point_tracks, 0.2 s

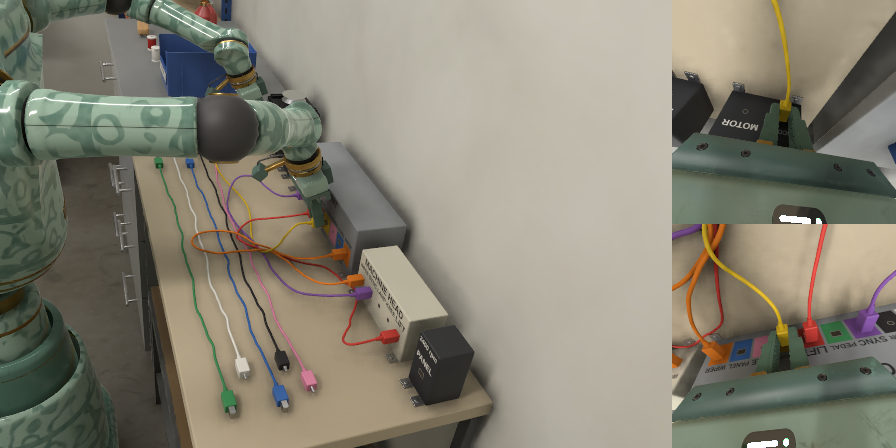R -38 -13 1211, 16 76 63, -36 -55 76, 14. L -192 -251 1537, 23 73 64, -35 -55 76, 14. Base. Camera 705, 12 -83 -54
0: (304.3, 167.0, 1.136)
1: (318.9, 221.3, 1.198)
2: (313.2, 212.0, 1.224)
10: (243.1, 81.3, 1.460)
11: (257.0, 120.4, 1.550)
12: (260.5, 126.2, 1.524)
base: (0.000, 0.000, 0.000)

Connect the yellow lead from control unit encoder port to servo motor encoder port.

0: (312.6, 166.9, 1.141)
1: (327.1, 218.4, 1.209)
2: (323.6, 212.9, 1.225)
10: (248.9, 81.6, 1.465)
11: (264.4, 121.3, 1.550)
12: (266.5, 124.8, 1.534)
base: (0.000, 0.000, 0.001)
